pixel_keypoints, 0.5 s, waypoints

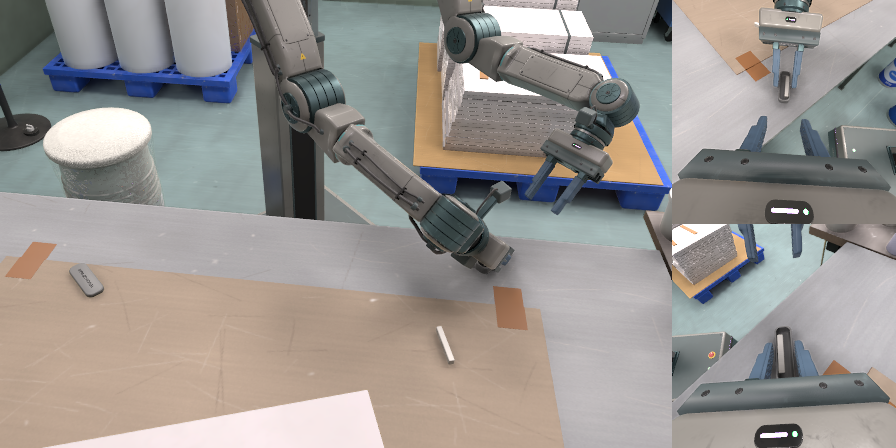R 285 51 1064, 55 25 80, 63 51 -59, 30. L 381 -44 1084, -55 82 12, -63 -51 59, 47. Camera 754, 1 -76 -65

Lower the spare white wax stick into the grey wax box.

R633508485644521489669545485 L744380496
